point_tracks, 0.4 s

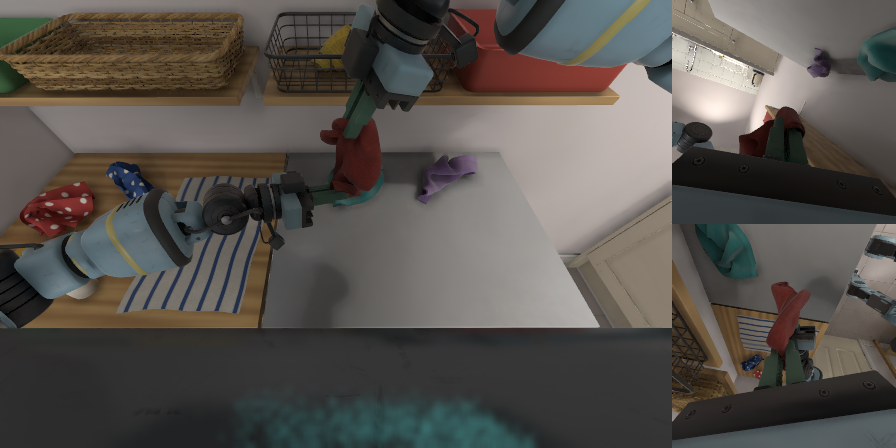R 21 -141 372, -36 47 80, 31 87 -37, 6. L 10 -62 501, 93 -17 33, -36 -65 66, 4. Base. Head 0 54. Camera 578, 0 -59 -81
0: (395.4, 36.1, 0.275)
1: (346.6, 117.8, 0.377)
2: (352.9, 131.3, 0.367)
10: (277.8, 200.0, 0.461)
11: (337.7, 187.5, 0.509)
12: (342.4, 194.5, 0.493)
base: (0.000, 0.000, 0.000)
head: (0.000, 0.942)

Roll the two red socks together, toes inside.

0: (395.0, 39.2, 0.277)
1: (346.6, 119.6, 0.379)
2: (352.8, 133.1, 0.369)
10: (277.8, 200.2, 0.462)
11: (338.0, 189.1, 0.510)
12: (342.0, 193.5, 0.494)
